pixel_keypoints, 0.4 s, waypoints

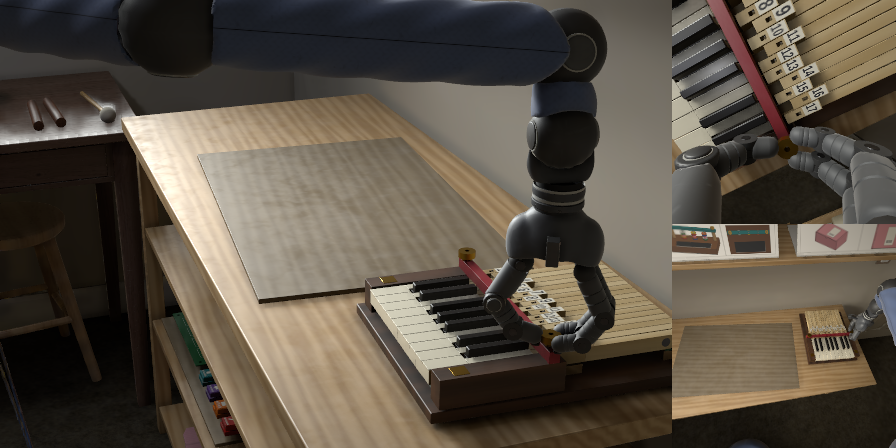R 254 144 1349, 0 93 37, 97 8 -22, 10, tips 0 -17 157, 15 16 158, -15 16 159. Base. Camera 714, -1 -93 -37

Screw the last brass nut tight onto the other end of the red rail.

R715542501703673504714682498t500503498i500498499m500497499 B500500500
